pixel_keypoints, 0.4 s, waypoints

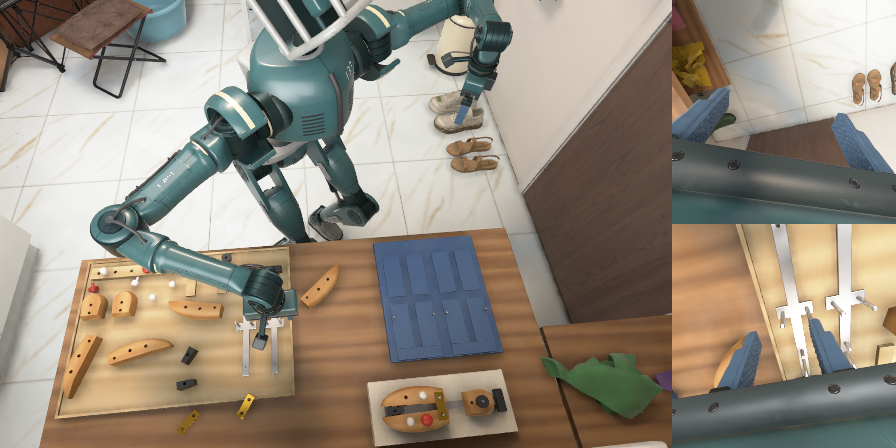R -140 216 905, -2 46 89, -99 9 -7, 52. L 351 -325 1052, -2 46 89, 39 -81 43, 110. Base. Camera 1756, 2 -46 -89

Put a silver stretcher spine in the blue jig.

R428617517450635515421640516
